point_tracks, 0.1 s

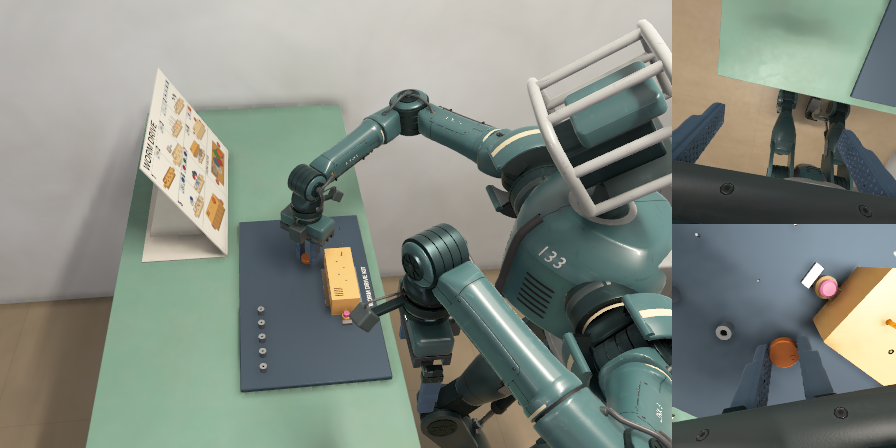R -64 72 1447, -2 75 66, 84 38 -40, 26. L 108 192 876, -2 75 66, -11 -66 74, 110. Base. Camera 1047, 2 -75 -66
0: (306.1, 214.5, 1.367)
1: (298.1, 251.1, 1.456)
2: (315.0, 259.3, 1.437)
10: (425.1, 305.9, 0.796)
11: (405.6, 327.5, 0.924)
12: (425.5, 406.6, 0.827)
base: (0.000, 0.000, 0.000)

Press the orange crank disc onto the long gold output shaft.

0: (306.0, 202.4, 1.345)
1: (302.6, 242.7, 1.429)
2: (310.2, 246.2, 1.421)
10: (425.3, 306.0, 0.796)
11: (405.8, 327.5, 0.924)
12: (425.7, 406.6, 0.827)
